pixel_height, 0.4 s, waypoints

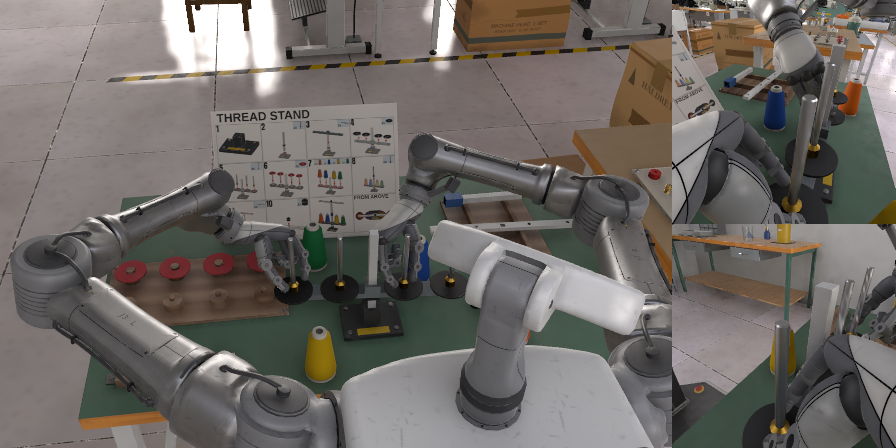R 120 906 930, 20 85 -49, -93 0 -38, 11, tips 15 32 135, 16 71 136, 7 47 80, -11 43 72. L -89 906 928, 40 79 -47, -77 0 -64, 16, tips 15 -29 134, 16 -75 136, 6 -47 80, -11 -43 71. Base. Camera 1028, -1 64 77, 100 1 0

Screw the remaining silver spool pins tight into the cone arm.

R402278119500503500497t500500500i501491500m500500500r500500500 L292279119500500501498t500500499i500505500m500500500r500500500 B500499500
